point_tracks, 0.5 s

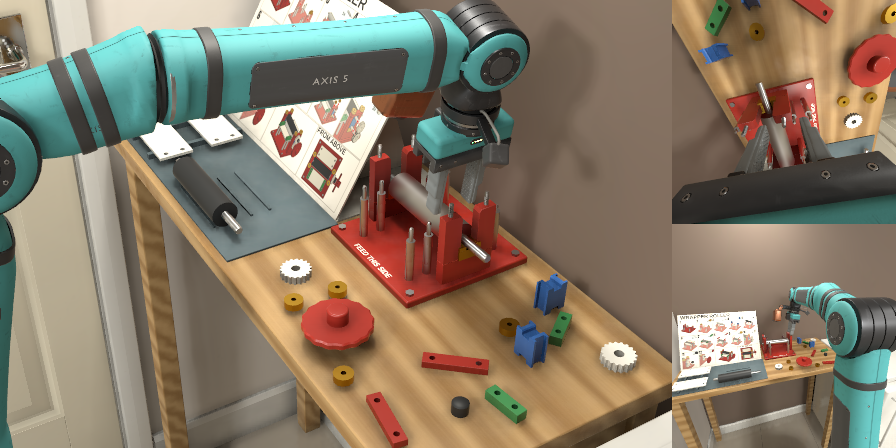R 146 -34 1274, -7 74 67, -87 28 -40, 42. Base. Camera 837, 0 -82 -57
0: (466.1, 119.4, 1.194)
1: (471.1, 189.4, 1.287)
2: (430.2, 202.8, 1.262)
base: (0.000, 0.000, 0.000)

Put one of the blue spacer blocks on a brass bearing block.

0: (537.8, 200.1, 1.114)
1: (535.4, 268.0, 1.208)
2: (495.0, 282.7, 1.184)
